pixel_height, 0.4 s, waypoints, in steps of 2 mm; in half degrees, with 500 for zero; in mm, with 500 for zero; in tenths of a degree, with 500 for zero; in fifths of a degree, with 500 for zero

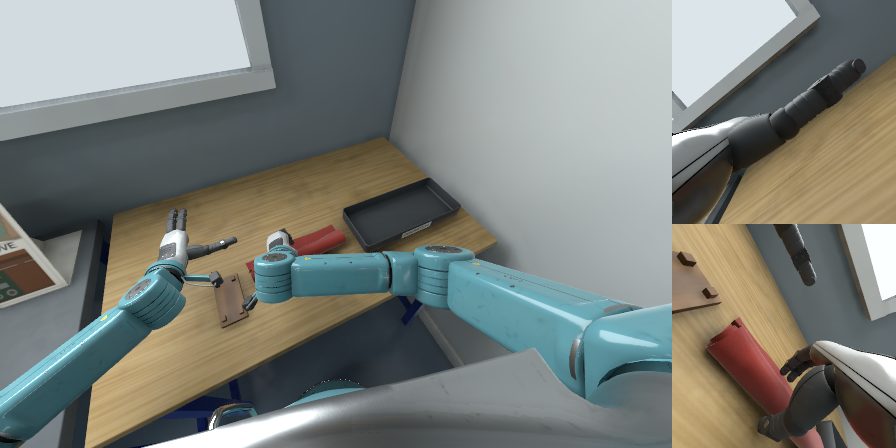R -114 536 318, 23 93 27, -43 -15 89, 64, tips 15 7 124, 21 87 125, 4 86 125. L -353 508 322, -11 88 47, 41 47 -78, 96, tips 123 -15 39, 26 -143 97, 4 -154 102. Base. Head -12 52. Camera 1409, 0 78 62, 100 0 0

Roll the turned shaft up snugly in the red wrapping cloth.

R290249454498499501499t500500500i500500500m500500500 L196248451t500500501i500501500m500501501 B500500500
